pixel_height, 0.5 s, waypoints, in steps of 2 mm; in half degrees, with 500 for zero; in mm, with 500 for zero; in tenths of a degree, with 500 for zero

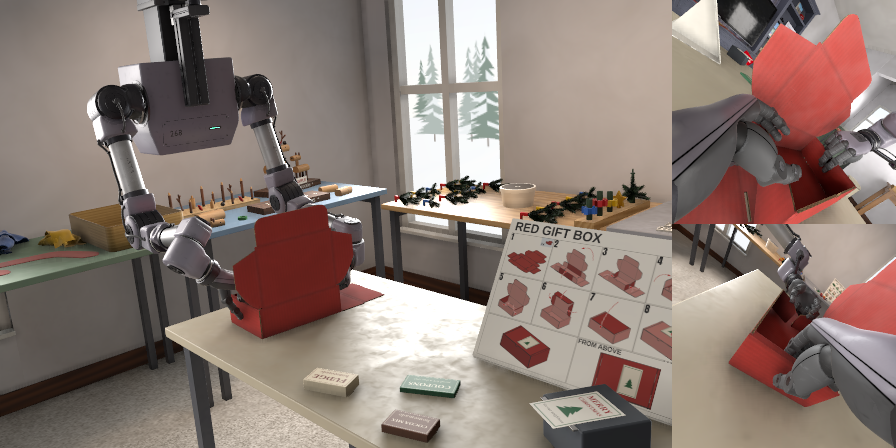R -274 561 1504, 15 99 7, 82 -16 55, 6, tips 15 36 124, 21 56 124, 5 57 124, -12 43 55, -28 40 51. L -107 529 1623, -82 18 -54, -53 9 84, 47, tips 15 -15 125, 23 -77 126, 5 -77 125, -11 -40 66, -27 -38 60. Base. Camera 1366, -2 23 97, 100 9 0

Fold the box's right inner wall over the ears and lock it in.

R243320391494501515494t501512496i500497499m500498499r500499502l500500501 L311279416501500501501t497500500i500500500m500500500r500500500l500501500
